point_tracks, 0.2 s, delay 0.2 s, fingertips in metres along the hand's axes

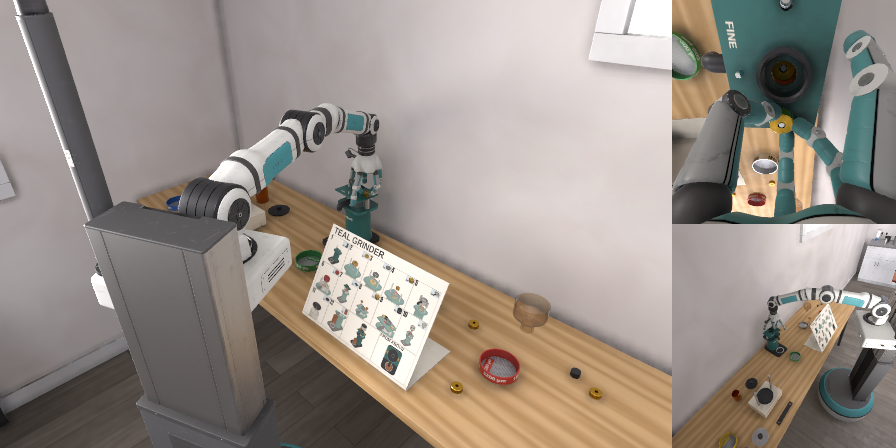R 111 -116 1678, 4 86 51, 96 10 -26, 19, tips 0 -19 143, 89 -29 145, 11 11 143, -8 16 144, -89 -29 145. Base. Camera 983, -4 -86 -51
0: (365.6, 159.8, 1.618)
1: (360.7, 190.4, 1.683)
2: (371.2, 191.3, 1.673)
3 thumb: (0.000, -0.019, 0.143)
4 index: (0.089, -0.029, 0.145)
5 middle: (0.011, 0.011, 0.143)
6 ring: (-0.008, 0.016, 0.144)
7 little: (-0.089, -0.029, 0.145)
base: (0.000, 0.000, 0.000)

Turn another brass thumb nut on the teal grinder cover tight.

0: (365.7, 159.8, 1.616)
1: (360.2, 190.5, 1.681)
2: (371.5, 191.4, 1.671)
3 thumb: (0.000, -0.020, 0.142)
5 middle: (0.013, 0.012, 0.143)
6 ring: (-0.007, 0.017, 0.143)
7 little: (-0.089, -0.029, 0.146)
